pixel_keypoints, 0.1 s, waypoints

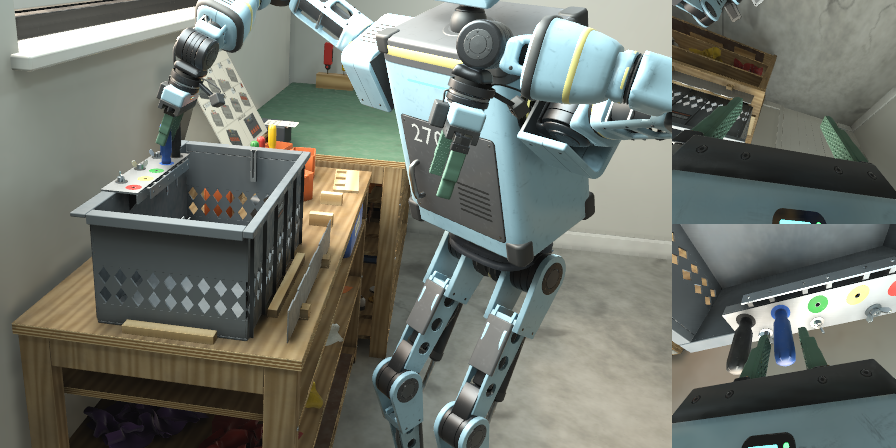R -373 -191 1574, -40 84 38, -15 34 -93, 40. L 162 -71 1106, -26 90 35, -3 35 -93, 110. Base. Camera 703, 5 -93 -36

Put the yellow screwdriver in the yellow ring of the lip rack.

R349277495336347495326356495 L629319501609450500599413500 B499500500
